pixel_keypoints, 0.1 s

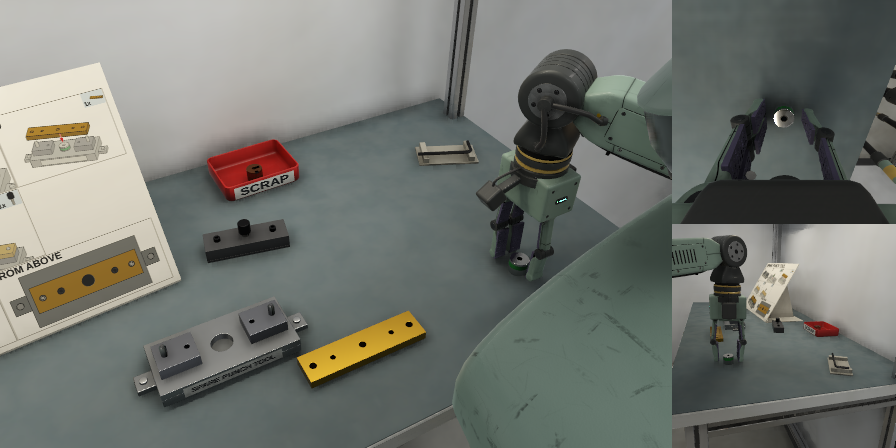R 250 42 814, 3 77 64, 45 56 -70, 46. Base. Camera 587, -2 -77 -64

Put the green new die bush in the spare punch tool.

R698437500675536483689554518
